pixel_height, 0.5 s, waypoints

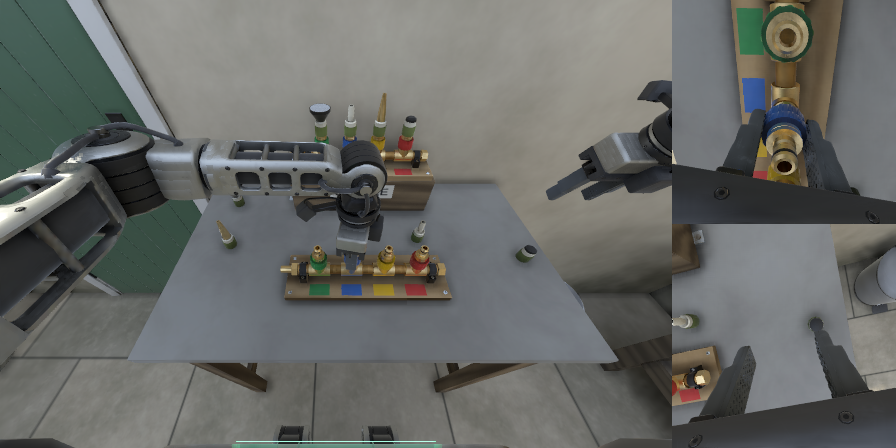R 415 271 309, 0 94 34, 100 0 0, 54. L 35 399 262, 0 100 -1, 21 1 98, 34. Base. Head 0 49. Camera 494, 0 75 66, 100 0 0

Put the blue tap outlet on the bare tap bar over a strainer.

R573191223500500500500 L352258084500536500490 B500500500 E500500
